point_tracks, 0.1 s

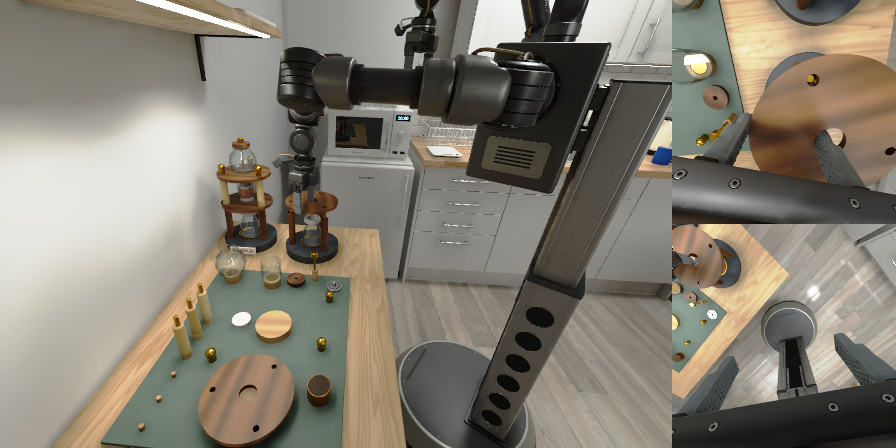R 240 -431 898, -3 88 47, 61 -35 71, 110. L -100 -61 959, -3 88 47, 39 -42 82, 72. Base. Camera 1361, 3 -88 -47
0: (421.4, 32.2, 0.842)
1: (405.0, 79.8, 0.852)
2: (423.5, 79.1, 0.944)
10: (303.1, 167.8, 0.903)
11: (310.3, 199.0, 0.997)
12: (296.7, 209.6, 0.921)
base: (0.000, 0.000, 0.000)

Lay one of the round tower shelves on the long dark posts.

0: (421.5, 32.1, 0.841)
1: (405.1, 79.7, 0.852)
2: (423.6, 79.1, 0.944)
10: (303.2, 170.5, 0.906)
11: (309.7, 201.8, 0.996)
12: (297.5, 211.5, 0.928)
